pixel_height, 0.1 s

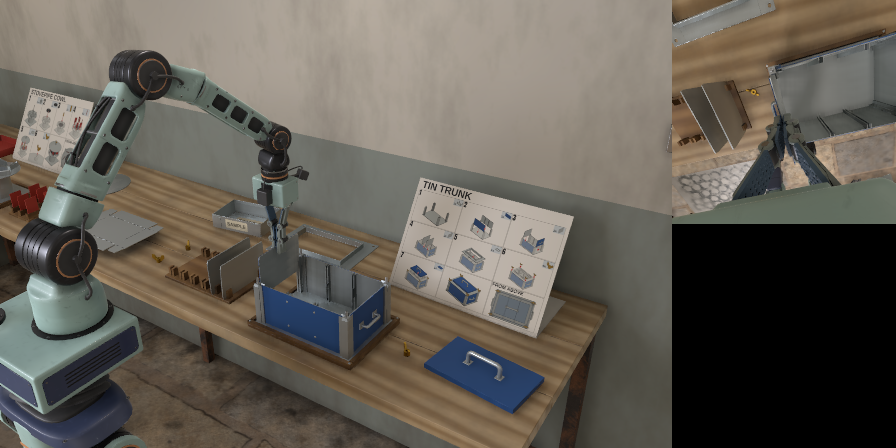R -161 783 1435, -1 100 0, 82 1 -58, 1. Base. Camera 972, -1 45 89, 100 3 0

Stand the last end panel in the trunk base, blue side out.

R279257152500500500499 B500500500
